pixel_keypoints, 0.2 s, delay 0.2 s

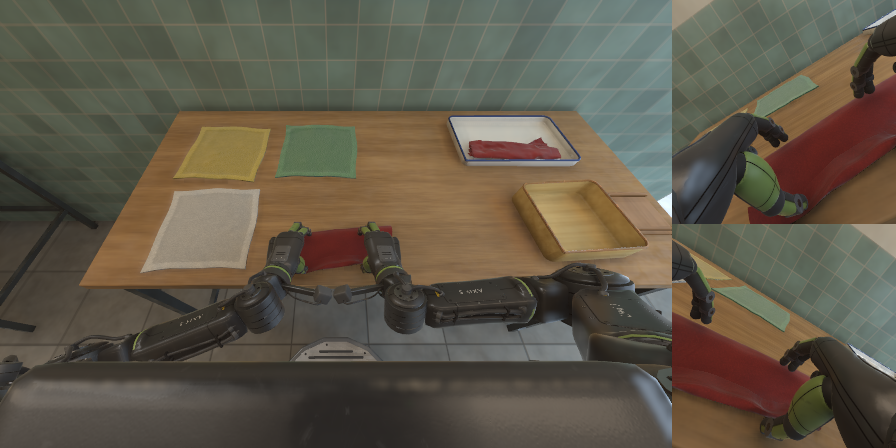R 70 65 615, -16 15 98, 1 -99 16, 72, tips 15 4 125, 23 90 125, 6 90 126, -10 40 66, -21 39 60. L -78 67 615, 17 16 97, -1 99 -16, 72, tips 15 -3 124, 23 -90 126, 7 -90 125, -10 -40 66, -21 -40 59. Base. Head 0 57. Camera 586, 0 -54 -84

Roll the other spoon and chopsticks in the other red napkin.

R544531489527567489527507493t500500500i500500500m500500500r500500500l500500499 L450531489468563491469512491t500500500i500500500m500500500r500501499l499500500 B500500500
